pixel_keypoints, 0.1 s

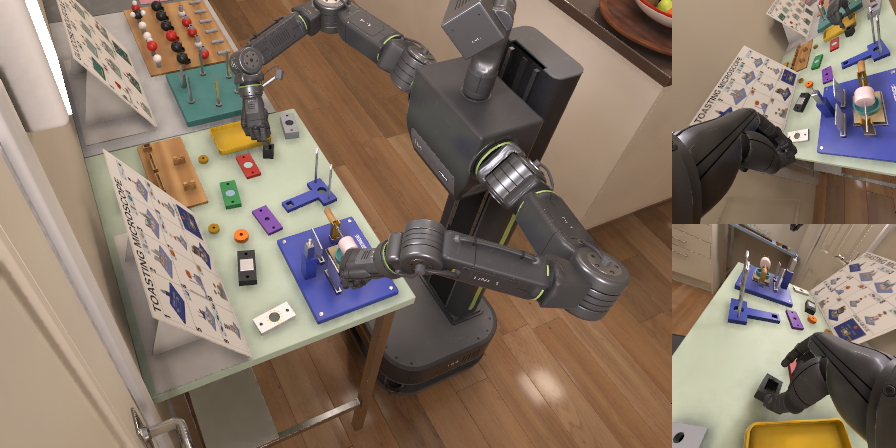R -183 -226 1469, 20 64 75, -1 76 -65, 28, tips 13 11 105, 13 68 106, 5 36 62, -8 34 55, -18 33 50. L 39 107 1020, -7 64 76, 92 34 -20, 0, tips 12 -35 104, 20 -42 105, 5 -42 105, -8 -35 51, -18 -34 46. Base. Camera 1046, 6 -64 -76

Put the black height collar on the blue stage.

R417320502431366500430381504t500500500m500500500r500500499l500500500 L527525500525588500515582500t500496499i499503499m500501499r500500500l500500500 B500500500
